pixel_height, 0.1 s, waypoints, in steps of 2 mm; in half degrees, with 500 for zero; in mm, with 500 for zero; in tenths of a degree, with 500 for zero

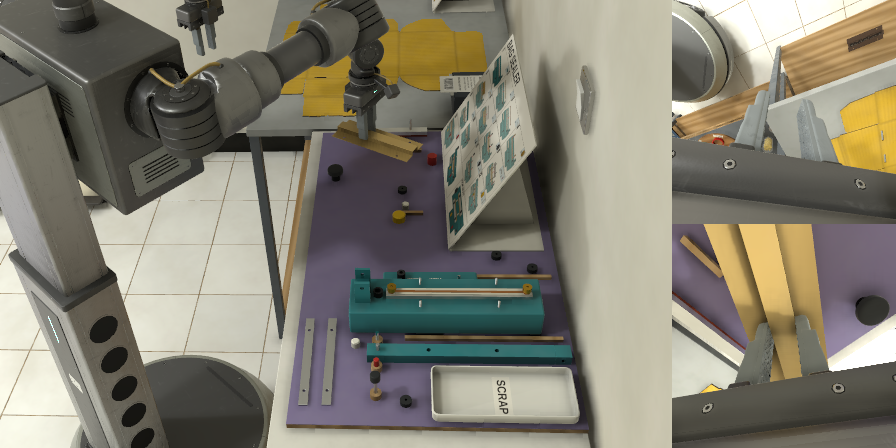R 12 1081 1581, 1 100 -4, -55 -3 -84, 23. L -376 988 1841, 0 100 0, 63 0 78, 28. Base. Camera 1973, -4 65 76, 100 6 0

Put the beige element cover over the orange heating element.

R375127456500542500496 L205046492500499499500 B500500500
